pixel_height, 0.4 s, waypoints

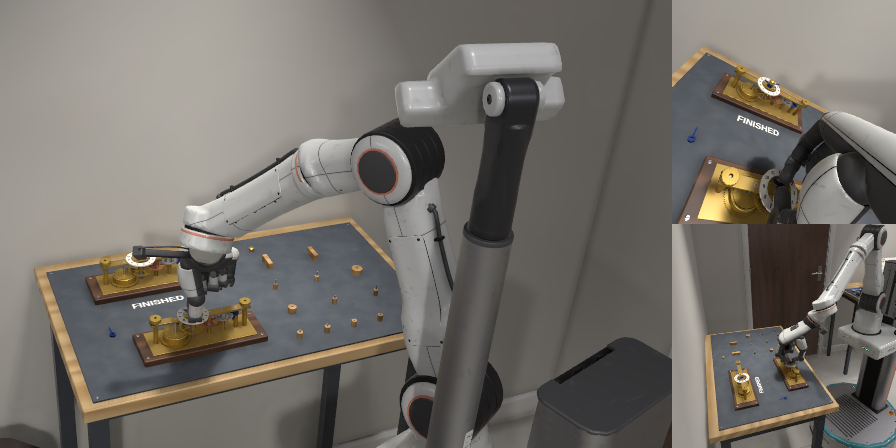R -187 999 1402, -1 100 -1, -13 1 99, 0, tips 24 51 155, 26 78 158, 9 64 89, -14 61 79, -31 60 72. Base. Camera 1067, 4 49 87, 100 -8 0

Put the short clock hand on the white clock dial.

R193312066500500500500t501506497i501495497m500500500r500500500l501500500 B500500500
